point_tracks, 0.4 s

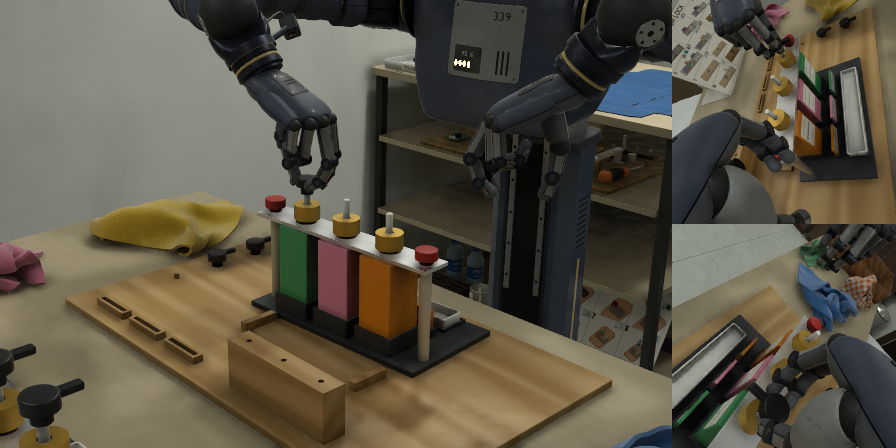R -37 -57 1223, 0 94 33, 83 19 -53, 17, tips 20 29 124, 26 62 125, 6 59 125, -11 43 56, -22 42 51. L 201 -41 1092, 0 94 35, 95 11 -29, 42, tips 15 -18 124, 24 -75 125, 6 -75 125, -10 -40 66, -21 -39 60. Base. Camera 1371, 0 -94 -35
0: (304.4, 81.2, 1.183)
1: (292.9, 174.7, 1.232)
2: (317.2, 179.7, 1.213)
3: (0.020, 0.029, 0.124)
4: (0.026, 0.062, 0.125)
5: (0.006, 0.059, 0.125)
6: (-0.011, 0.043, 0.056)
7: (-0.022, 0.042, 0.051)
10: (524.5, 78.6, 1.049)
11: (545.9, 188.5, 1.083)
12: (489.1, 183.1, 1.101)
13: (0.015, -0.018, 0.124)
14: (0.024, -0.075, 0.125)
15: (0.006, -0.075, 0.125)
16: (-0.010, -0.040, 0.066)
17: (-0.021, -0.039, 0.060)
base: (0.000, 0.000, 0.000)

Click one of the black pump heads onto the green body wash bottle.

0: (305.2, 81.5, 1.182)
1: (297.5, 175.6, 1.230)
2: (314.1, 179.1, 1.216)
3: (0.020, 0.028, 0.124)
4: (0.026, 0.063, 0.126)
5: (0.006, 0.060, 0.125)
10: (524.4, 78.8, 1.049)
11: (545.8, 188.7, 1.083)
12: (489.1, 183.3, 1.101)
15: (0.005, -0.076, 0.125)
